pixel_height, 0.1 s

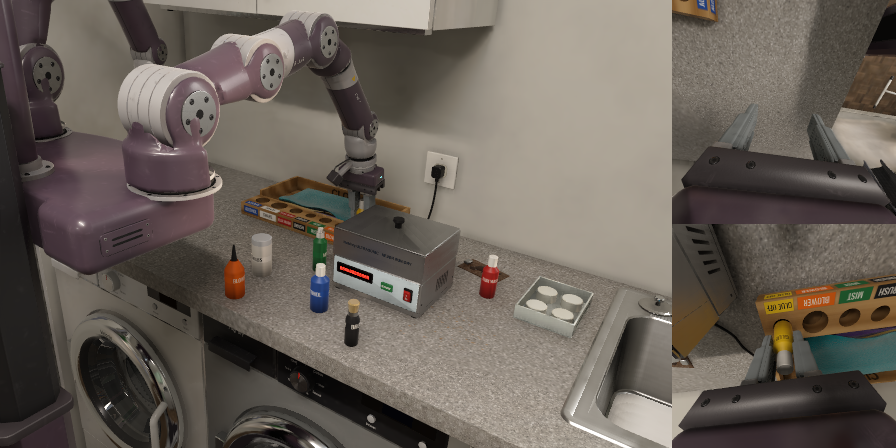R 86 496 1211, 9 98 16, -85 0 53, 27. L -413 385 1300, 0 100 0, -58 0 -81, 70. Base. Camera 579, 2 40 92, 100 -5 0

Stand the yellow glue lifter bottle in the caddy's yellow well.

R361215079500500500497 L156147195 B500500500
